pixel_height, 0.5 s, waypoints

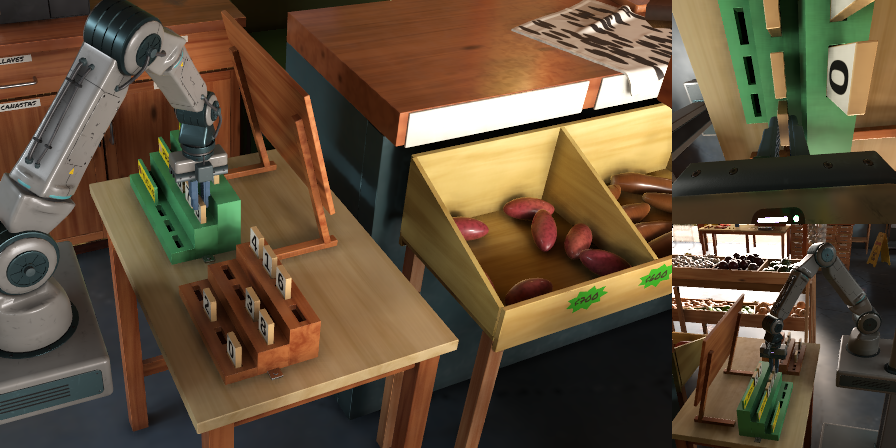R -218 985 1417, 0 100 -1, 89 0 45, 11. Base. Camera 1103, 4 58 81, 100 -7 0

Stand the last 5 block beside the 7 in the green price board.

R199201118500500500511 B500500500
